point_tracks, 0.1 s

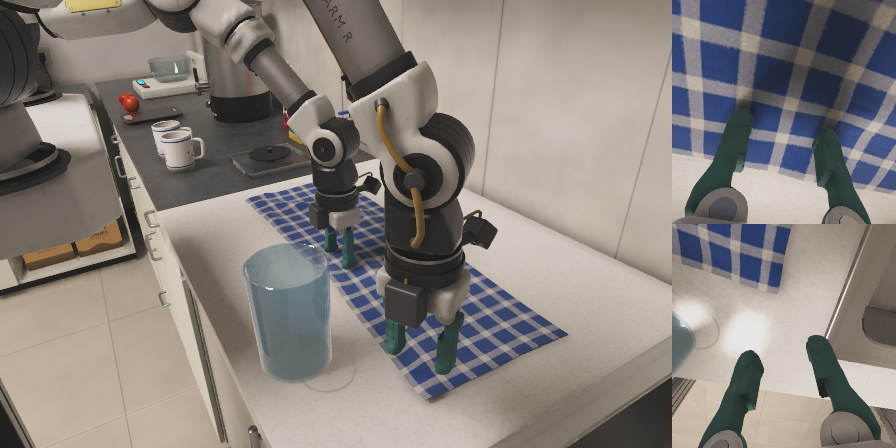R 82 121 459, 5 88 47, 83 22 -51, 36. L 6 48 798, 5 88 47, 48 39 -79, 48. Camera 430, -5 -88 -47
0: (423.8, 240.6, 0.403)
1: (393.8, 336.6, 0.473)
2: (446.1, 356.9, 0.445)
10: (335.5, 186.2, 0.742)
11: (348.8, 260.1, 0.771)
12: (329.3, 242.6, 0.825)

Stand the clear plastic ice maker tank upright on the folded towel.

0: (421.2, 223.1, 0.395)
1: (390.1, 323.0, 0.466)
2: (443.0, 343.2, 0.438)
10: (335.4, 187.1, 0.744)
11: (348.5, 260.8, 0.773)
12: (329.1, 243.2, 0.827)
